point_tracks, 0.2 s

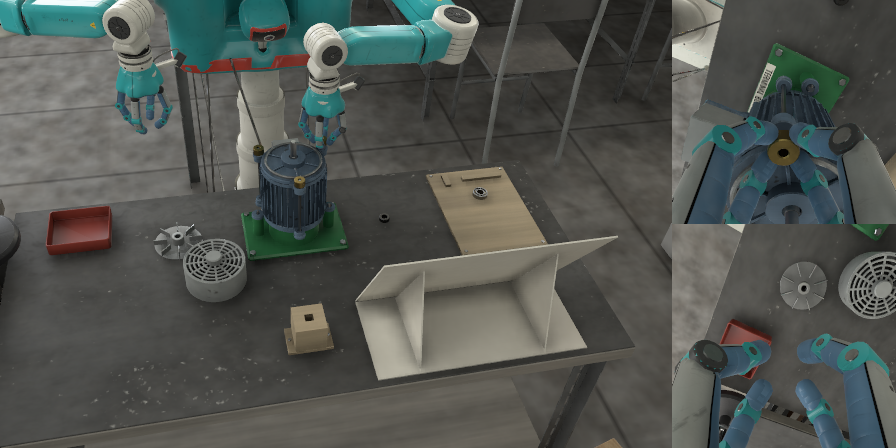R -365 -198 1382, -4 73 68, -10 68 -73, 30, tips 0 -22 123, 22 0 123, 0 22 123, -22 0 123. L -29 -177 1490, -4 73 69, 99 14 -9, 17, tips 0 15 123, 15 0 124, 0 -16 123, -15 0 122. Base. Camera 1118, 4 -73 -69
0: (136.2, 65.6, 1.300)
1: (149.2, 113.0, 1.400)
2: (141.6, 128.0, 1.364)
3: (0.000, -0.022, 0.123)
4: (0.022, 0.000, 0.123)
5: (0.000, 0.022, 0.123)
6: (-0.022, 0.000, 0.123)
10: (323.0, 88.4, 1.407)
11: (329.9, 139.0, 1.488)
12: (312.4, 136.7, 1.491)
13: (0.000, 0.015, 0.123)
14: (0.015, 0.000, 0.124)
15: (0.000, -0.016, 0.123)
16: (-0.015, 0.000, 0.122)
base: (0.000, 0.000, 0.000)

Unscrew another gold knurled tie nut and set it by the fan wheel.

0: (147.8, 65.3, 1.303)
1: (161.3, 112.3, 1.404)
2: (152.3, 127.4, 1.367)
3: (0.000, -0.023, 0.123)
4: (0.023, 0.000, 0.123)
6: (-0.023, 0.000, 0.123)
10: (323.5, 83.0, 1.399)
11: (326.8, 133.8, 1.480)
12: (316.5, 132.2, 1.482)
13: (0.000, 0.008, 0.120)
14: (0.006, 0.001, 0.119)
15: (0.000, -0.008, 0.120)
16: (-0.008, 0.001, 0.119)
